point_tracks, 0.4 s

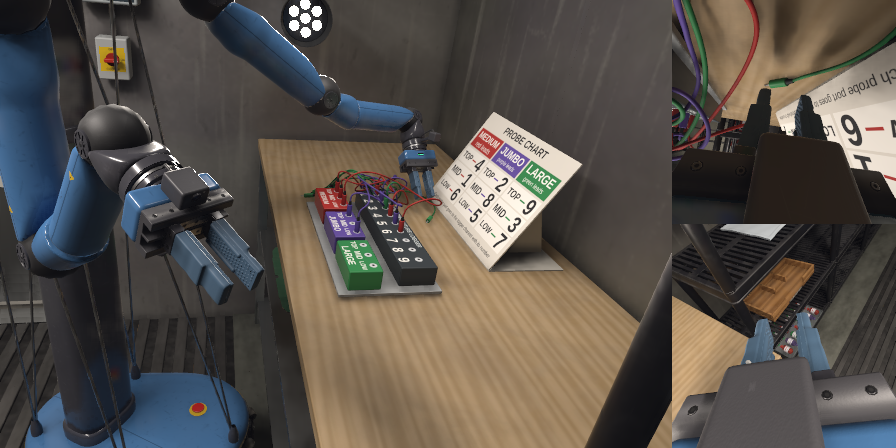R -96 53 488, 67 66 -35, -65 28 -71, 27. L 243 -83 1405, 15 95 -26, 94 -6 33, 27. Base. Camera 581, 10 -89 -44
0: (164.8, 197.6, 0.530)
1: (252.7, 269.7, 0.504)
2: (213.8, 287.2, 0.471)
10: (415.0, 152.9, 1.437)
11: (430.8, 192.7, 1.413)
12: (415.5, 193.3, 1.398)
base: (0.000, 0.000, 0.000)

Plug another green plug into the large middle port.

0: (164.7, 197.8, 0.530)
1: (252.6, 269.8, 0.504)
2: (213.7, 287.4, 0.471)
10: (415.6, 155.7, 1.433)
11: (431.6, 195.5, 1.409)
12: (416.3, 196.2, 1.393)
